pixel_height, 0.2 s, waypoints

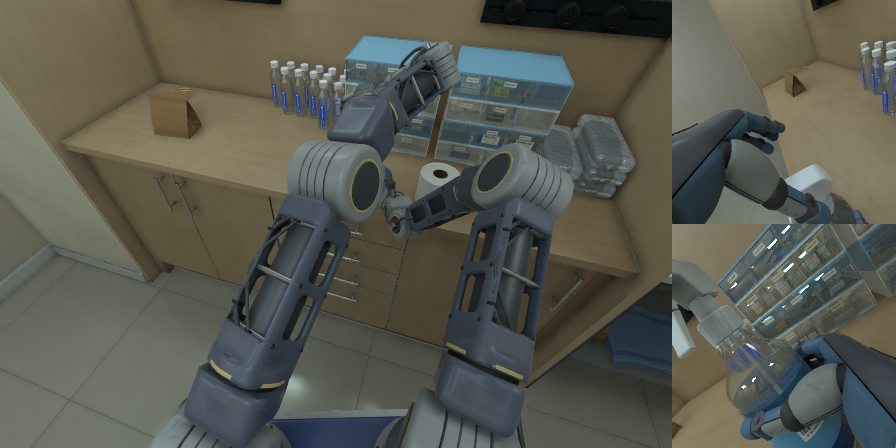R 72 544 726, -85 0 53, 53 0 85, 71, tips 14 -3 105, 18 81 106, 4 81 106, -11 80 102. L 71 370 724, -5 88 48, 96 17 -22, 81, tips 13 10 103, 18 -89 104, 3 -89 105, -10 -78 103. Camera 633, 0 72 69, 100 0 0

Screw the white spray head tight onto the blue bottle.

R361169090500500500485t498528500i500486501m500492500r500495500 L365110264t500500500i501500500m501500500r502544454
